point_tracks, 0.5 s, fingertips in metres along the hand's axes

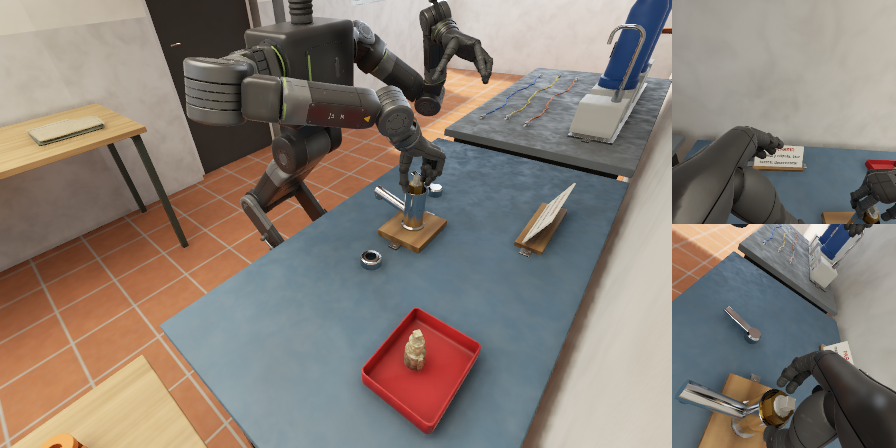R 189 -96 780, 5 80 60, 83 -37 43, 47, tips 15 16 124, 24 78 125, 6 78 126, -10 40 66, -21 39 60. L 314 -377 838, -25 96 -13, -86 -15 49, 96, tips 15 12 123, 21 -106 124, 4 -106 125, -13 -107 122, -28 -104 102. Base. Camera 546, -7 -80 -60
0: (420.3, 133.3, 0.708)
1: (404.6, 186.8, 0.765)
2: (425.2, 177.9, 0.794)
3 thumb: (0.015, 0.016, 0.124)
4 index: (0.024, 0.078, 0.125)
5 middle: (0.006, 0.078, 0.126)
6 ring: (-0.010, 0.040, 0.066)
7 little: (-0.021, 0.039, 0.060)
10: (467.8, 32.4, 0.853)
11: (435.6, 75.7, 0.866)
12: (483.3, 72.8, 0.810)
13 thumb: (0.015, 0.012, 0.123)
14 index: (0.021, -0.106, 0.124)
15 middle: (0.004, -0.106, 0.125)
16 ring: (-0.013, -0.107, 0.122)
17 little: (-0.028, -0.104, 0.102)
base: (0.000, 0.000, 0.000)

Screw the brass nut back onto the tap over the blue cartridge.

0: (420.1, 133.6, 0.708)
1: (417.3, 189.8, 0.753)
2: (412.9, 175.7, 0.806)
4 index: (0.024, 0.079, 0.125)
5 middle: (0.006, 0.078, 0.125)
10: (468.0, 32.7, 0.854)
11: (435.8, 76.0, 0.866)
12: (483.5, 73.1, 0.810)
